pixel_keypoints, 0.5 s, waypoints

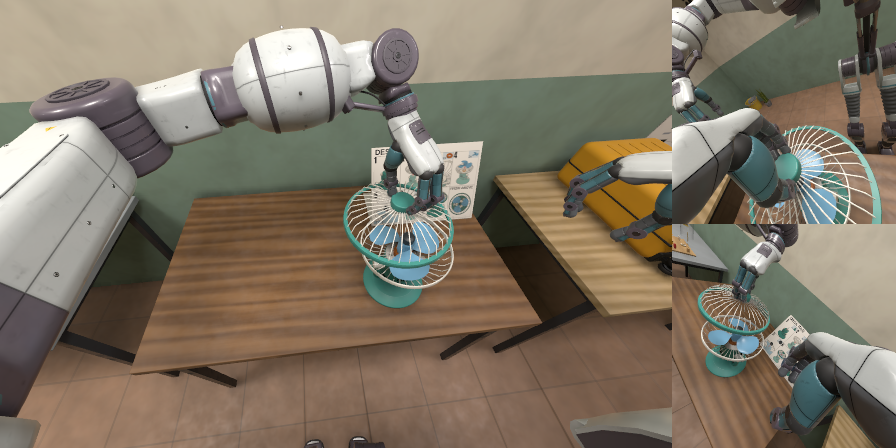R 487 -9 448, -1 64 77, -55 -65 53, 54, tips 21 21 153, 34 95 155, 9 95 154. L 148 -58 528, -1 64 77, -66 -58 48, 41, tips 21 -27 153, 34 -89 155, 9 -88 154. Camera 761, 0 -64 -77

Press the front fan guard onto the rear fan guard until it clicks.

R828412499785512496736471502t500500500i500500500m500500500 L599411549574468533591483549t503465489i498519495m499517494
